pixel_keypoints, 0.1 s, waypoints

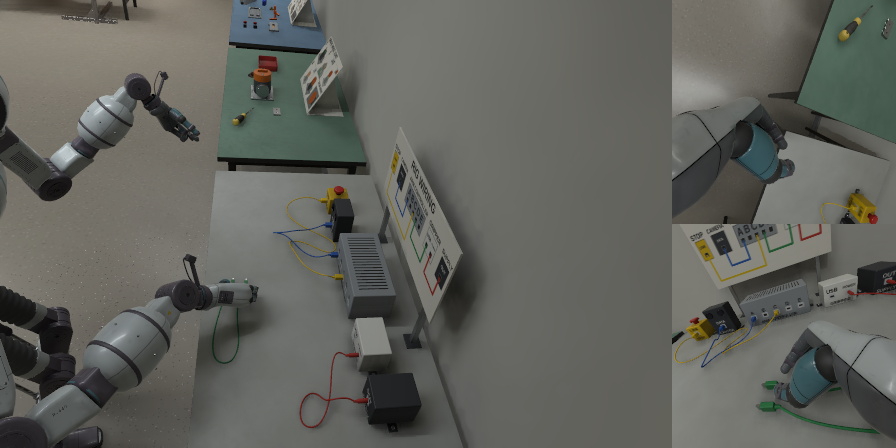R -278 192 1331, 1 3 100, 98 19 -1, 8, tips 22 38 153, 23 79 154, 9 54 93. L -538 -338 1685, 83 54 13, 34 -33 -88, 10, tips 22 -36 153, 23 -80 155, 9 -54 93. Base. Camera 1885, 14 -75 -65

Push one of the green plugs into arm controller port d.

R399599521404590519411593519t500501500i500500500m500500500 L331339500359362497358370503t500500500i500500500m500500500 B500500500
